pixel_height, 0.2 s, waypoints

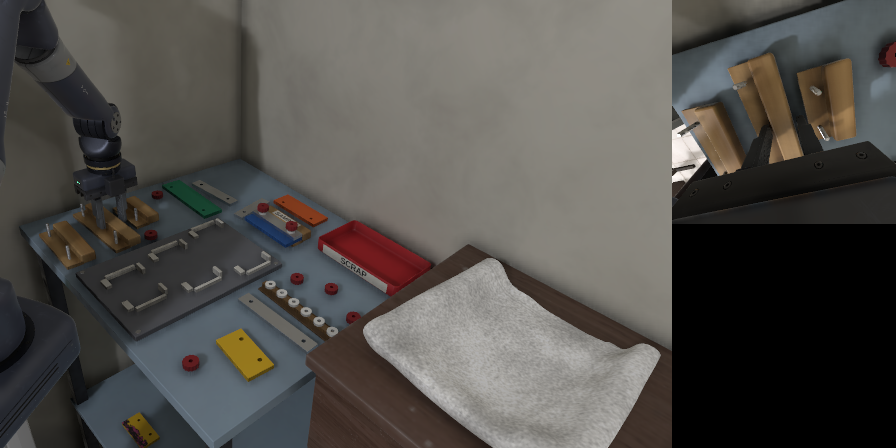R -417 629 938, 0 100 -1, 65 1 76, 37. Camera 652, 6 53 84, 99 -10 0

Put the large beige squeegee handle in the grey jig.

R111218023500500500464
